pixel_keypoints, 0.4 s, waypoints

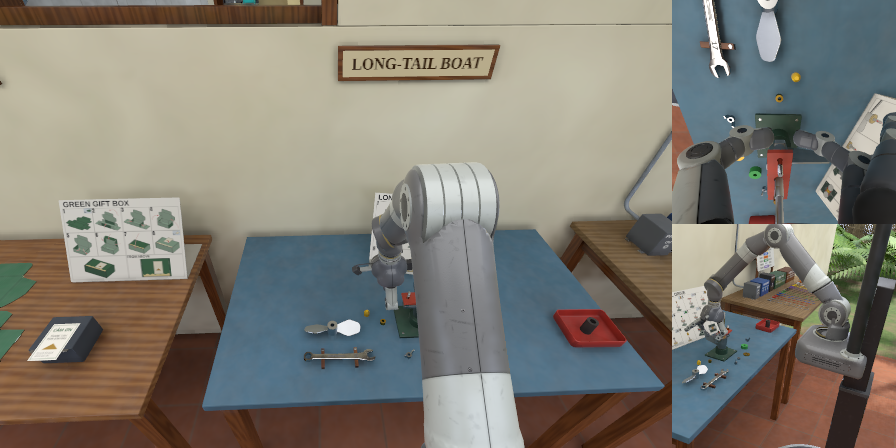R 157 217 980, 8 73 68, -5 -68 73, 23, tips 0 -25 158, 30 124 157, 0 22 160, -30 125 157. Base. Camera 927, 0 -78 -63

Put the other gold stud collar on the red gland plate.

R543612588546650585545635576t500500500i500499501m500500500r500500500 B500500500
